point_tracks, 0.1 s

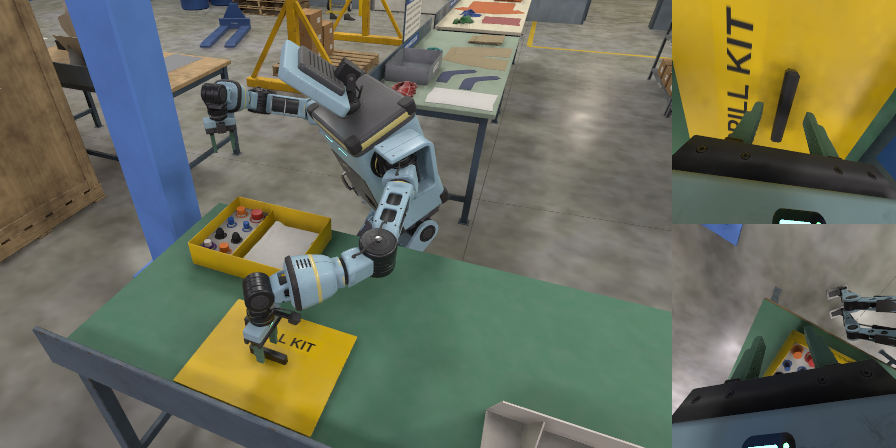R -421 -288 1663, 2 80 59, 94 -21 25, 55. L -181 327 1156, 1 81 59, -39 55 -74, 57. Base. Camera 996, -1 -81 -59
0: (217.8, 116.6, 1.592)
1: (213.4, 148.4, 1.654)
2: (233.5, 145.0, 1.673)
10: (261.2, 316.5, 1.085)
11: (258.6, 358.9, 1.128)
12: (273.3, 336.8, 1.184)
base: (0.000, 0.000, 0.000)

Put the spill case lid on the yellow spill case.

0: (217.8, 116.7, 1.592)
1: (213.4, 148.5, 1.654)
2: (233.5, 145.1, 1.673)
10: (261.9, 320.6, 1.094)
11: (259.3, 362.6, 1.137)
12: (273.8, 340.5, 1.193)
